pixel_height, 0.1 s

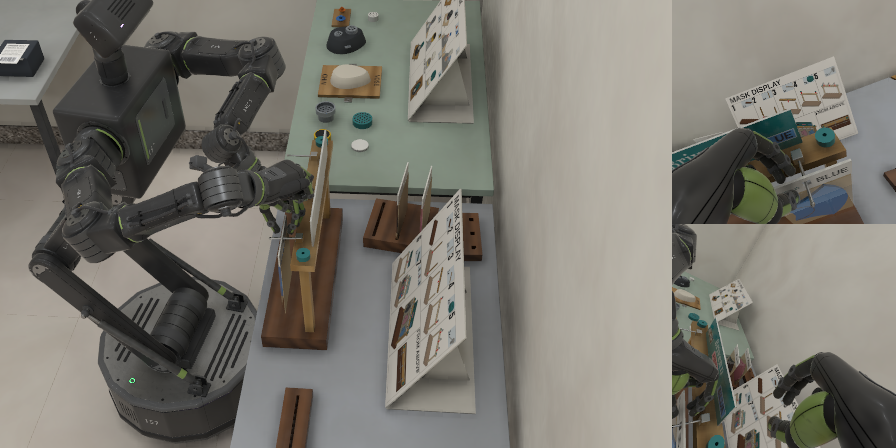R -116 1038 1108, 24 94 24, 67 -34 66, 20, tips 15 29 125, 24 64 126, 7 64 125, -10 40 66, -22 39 60. L -156 1215 1214, 6 95 -31, -100 5 -2, 14, tips 15 -32 124, 24 -62 126, 6 -61 125, -10 -41 63, -21 -39 56. Base. Camera 1508, -3 71 71, 100 4 0

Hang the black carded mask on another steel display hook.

R293199470500500500501t500500500m500500500r500500500l500501500 L282217318500500500502t500502500i500499500m500498500r500501503l500500501 B500500500
